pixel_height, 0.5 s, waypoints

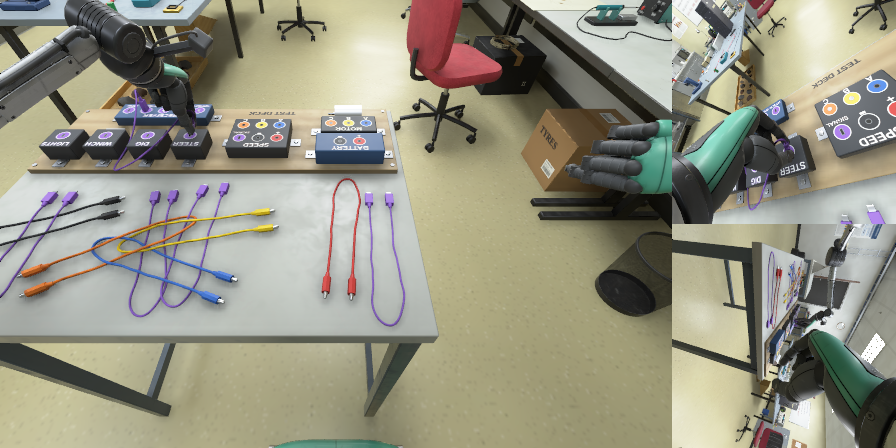R 342 266 321, -21 56 80, -97 0 -26, 12, tips 15 27 124, 15 66 125, 7 43 74, -10 40 66, -21 39 60. L -283 328 524, -1 100 -1, 15 0 -99, 1, tips 15 -35 124, 16 -58 125, 7 -44 68, -10 -40 61, -21 -40 55. Base. Head 0 40. Camera 399, 0 77 64, 100 0 0

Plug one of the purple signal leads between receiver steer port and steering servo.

R587165133t500500500i500500500m499500500r500499500l500500500 L187124069500500500499t503473489i505527488m500500495r500499496l500499497 E501500
